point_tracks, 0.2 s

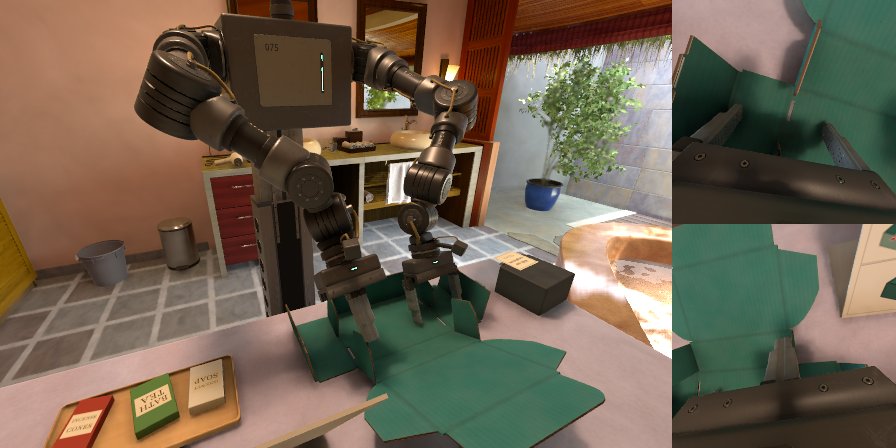R 56 180 494, 34 92 -20, -87 22 -43, 0. L 228 189 669, 21 98 -1, -89 19 -42, 110. Base. Camera 455, -1 -92 -39
0: (344.0, 263.3, 0.519)
1: (373.7, 329.9, 0.499)
2: (363.7, 334.5, 0.490)
10: (425.5, 255.2, 0.670)
11: (414.3, 317.0, 0.642)
12: (458.0, 299.4, 0.695)
base: (0.000, 0.000, 0.000)

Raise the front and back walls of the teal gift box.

0: (337.5, 263.3, 0.553)
1: (363.3, 326.5, 0.532)
2: (353.4, 330.5, 0.523)
10: (424.5, 259.5, 0.677)
11: (414.5, 321.2, 0.646)
12: (457.4, 302.9, 0.701)
base: (0.000, 0.000, -0.001)
